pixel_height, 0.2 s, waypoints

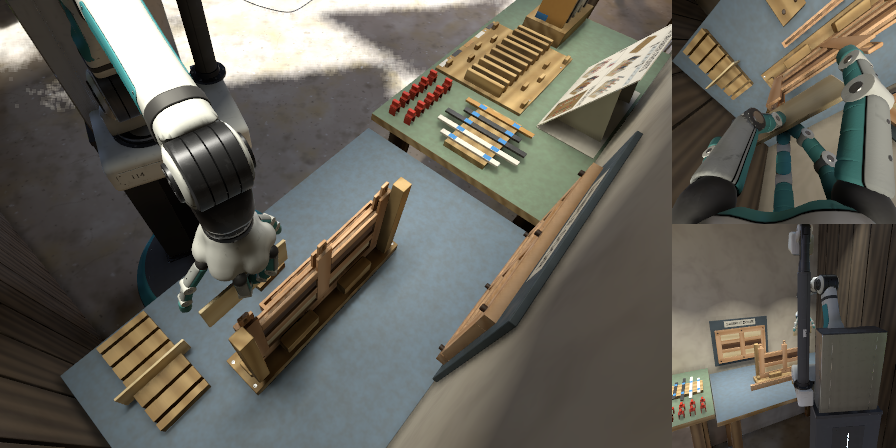R -111 549 246, -1 100 -1, 75 0 -66, 3, tips 0 -10 146, 89 -29 145, 6 8 147, -6 7 147, -89 -29 145. Base. Camera 934, 4 85 53, 100 -5 0

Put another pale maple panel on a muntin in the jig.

R280259369500501499497t500512493i500500500m493491493r508490493l499500500
